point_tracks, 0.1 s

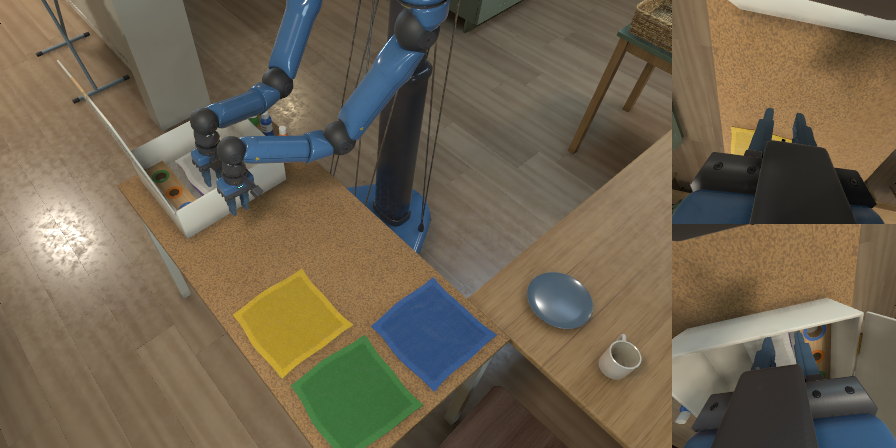R -376 -139 1628, -6 64 77, -78 45 -44, 30. L -286 -50 1559, -6 64 77, 78 -45 43, 30. Base. Camera 1408, -2 -59 -81
0: (207.8, 148.7, 1.536)
1: (219.7, 174.5, 1.639)
2: (205.4, 181.3, 1.617)
10: (234.0, 177.4, 1.467)
11: (244.9, 202.5, 1.570)
12: (230.4, 209.9, 1.548)
base: (0.000, 0.000, 0.000)

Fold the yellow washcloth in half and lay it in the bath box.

0: (207.2, 161.2, 1.512)
1: (220.7, 185.7, 1.616)
2: (206.4, 193.2, 1.596)
10: (233.9, 191.0, 1.442)
11: (246.5, 214.5, 1.546)
12: (231.9, 222.7, 1.526)
